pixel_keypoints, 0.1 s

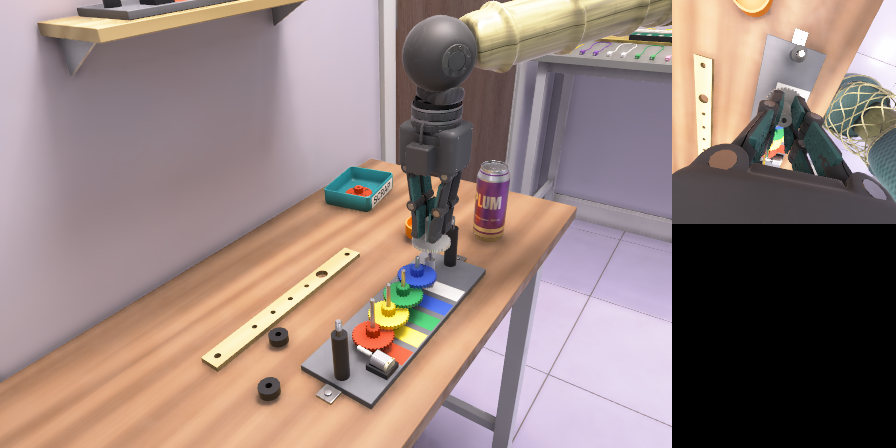R 136 -2 722, 6 86 50, 79 27 -55, 12. Camera 488, -6 -86 -50

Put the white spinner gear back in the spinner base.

R596385506587500501599505511
